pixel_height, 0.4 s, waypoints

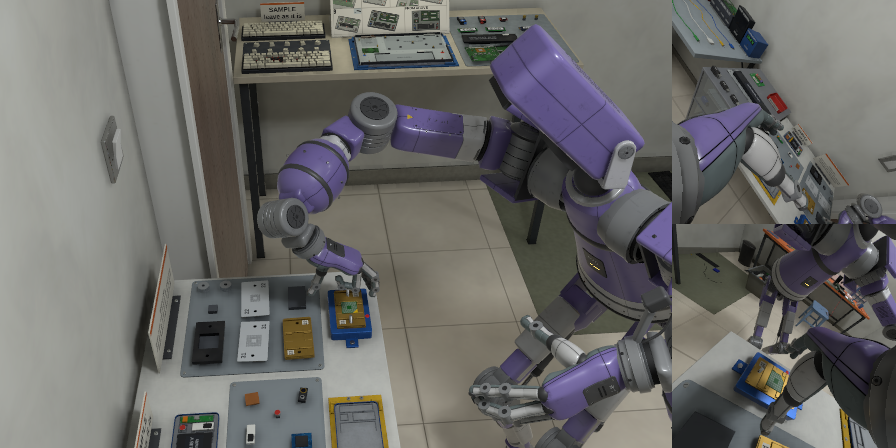R 5 961 987, 0 100 0, 100 0 6, 96, tips 15 -12 123, 24 106 124, 7 106 126, -10 40 66. L 207 687 581, -65 31 69, 62 -31 72, 96, tips 15 12 123, 21 -106 124, 4 -106 125, -13 -107 122. Base. Camera 1029, 0 63 78, 100 1 0

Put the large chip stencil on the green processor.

R341289068500456500476t500515502i500483501m500482499r500500500 B500500500
